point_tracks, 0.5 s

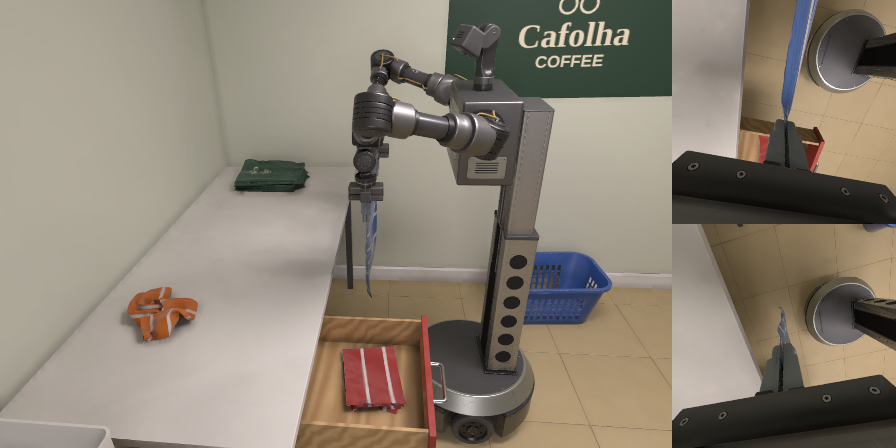R 165 -216 1948, 4 89 46, 99 3 -14, 2. L 101 -20 1541, 4 89 46, 99 3 -14, 2. Base. Camera 1723, -4 -89 -46
0: (374.3, 143.8, 1.892)
1: (371.8, 171.4, 1.949)
2: (377.0, 171.5, 1.946)
10: (365.0, 183.5, 1.485)
11: (368.8, 217.0, 1.539)
12: (362.2, 216.8, 1.542)
base: (0.000, 0.000, 0.000)

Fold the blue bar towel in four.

0: (373.7, 144.2, 1.893)
1: (371.4, 171.7, 1.950)
2: (376.2, 171.8, 1.947)
10: (364.3, 184.1, 1.487)
11: (368.0, 217.6, 1.540)
12: (361.5, 217.4, 1.543)
